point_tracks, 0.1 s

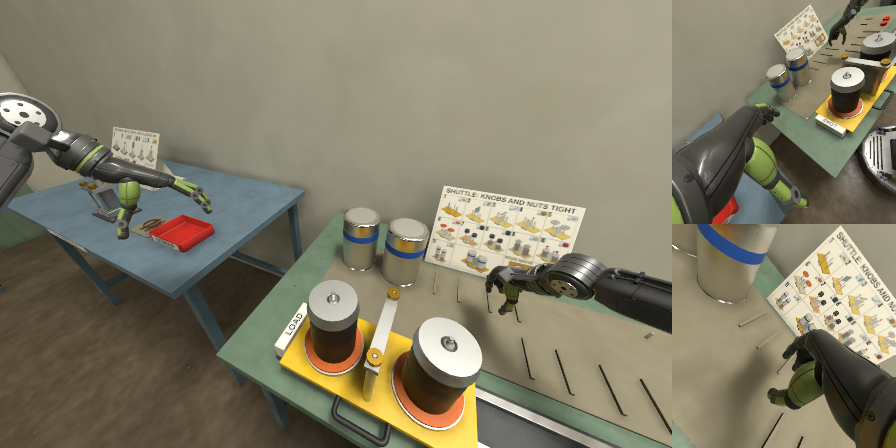R 428 200 600, 0 84 54, 9 -54 84, 35, tips 15 12 124, 15 81 125, 6 44 75, -10 40 66, -21 39 60. L -331 -2 447, 15 91 39, -77 36 -53, 96, tips 15 24 116, 21 -118 116, 4 -119 118, -13 -119 114, -28 -116 94. Base. Head 0 34. Camera 621, 0 -82 -57
0: (514.3, 264.7, 0.534)
1: (500.2, 306.6, 0.576)
2: (489.7, 289.7, 0.623)
3: (0.015, 0.012, 0.124)
4: (0.015, 0.081, 0.125)
5: (0.006, 0.044, 0.075)
6: (-0.010, 0.040, 0.066)
7: (-0.021, 0.039, 0.060)
10: (139.4, 160.7, 0.400)
11: (132.6, 232.9, 0.416)
12: (200.6, 212.3, 0.478)
13: (0.015, 0.024, 0.116)
14: (0.021, -0.118, 0.116)
15: (0.004, -0.119, 0.118)
16: (-0.013, -0.119, 0.114)
17: (-0.028, -0.116, 0.094)
base: (0.000, 0.000, 0.000)
head: (0.001, 0.600)

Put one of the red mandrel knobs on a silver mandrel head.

0: (521.4, 268.8, 0.552)
1: (508.5, 308.6, 0.596)
2: (494.8, 291.8, 0.642)
7: (-0.021, 0.038, 0.060)
10: (139.3, 160.6, 0.400)
11: (132.6, 232.8, 0.416)
12: (200.5, 212.2, 0.478)
13: (0.014, 0.024, 0.116)
15: (0.004, -0.120, 0.117)
head: (0.003, 0.600)
